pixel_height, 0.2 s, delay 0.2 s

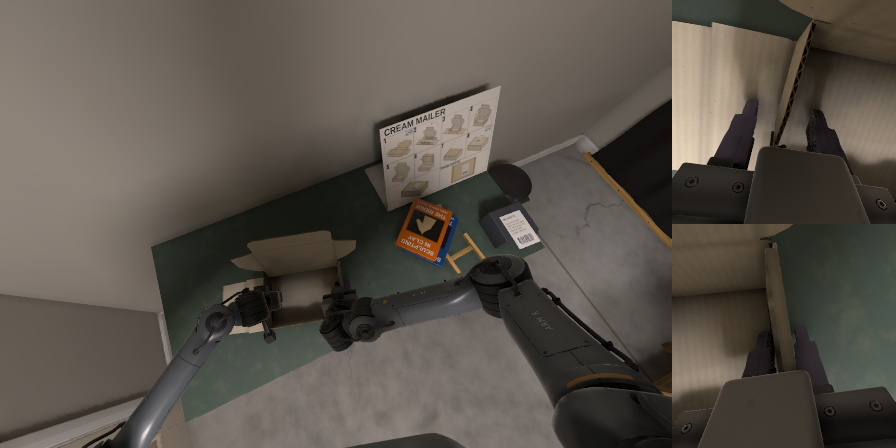R 21 852 138, 8 77 63, 96 -22 16, 23. L -204 866 101, -3 98 22, 99 -1 17, 50. Base. Head -8 68. Camera 884, 0 93 37, 100 0 0

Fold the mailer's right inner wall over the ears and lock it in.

R342285030502499499492 L269298019500500500501 B500500500
